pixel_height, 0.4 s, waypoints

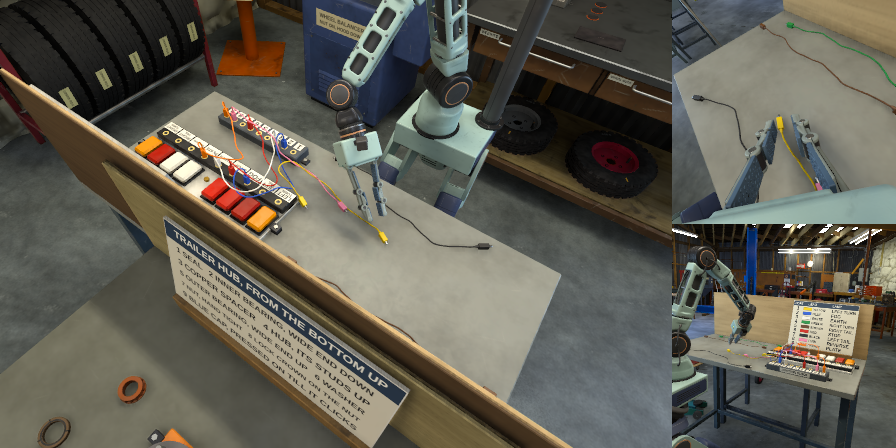R 114 757 592, 30 71 -64, -89 -3 -45, 28. Base. Camera 836, 2 81 59, 100 -3 0

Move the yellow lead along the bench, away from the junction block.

R380228027499503496500 B500500500
